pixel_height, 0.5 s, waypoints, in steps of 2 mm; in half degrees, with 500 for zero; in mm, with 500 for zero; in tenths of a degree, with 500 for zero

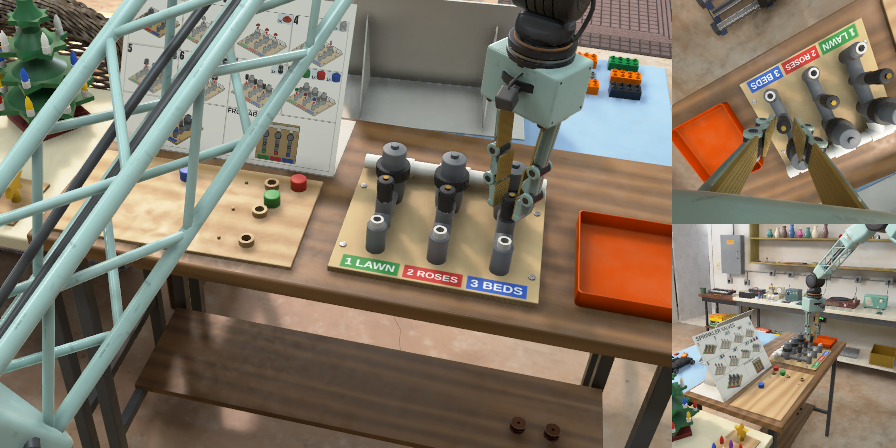R 283 756 996, 0 100 0, -66 0 75, 35. Base. Camera 1662, 2 63 77, 100 -3 0

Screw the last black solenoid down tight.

R511196453500501500484 B500501500
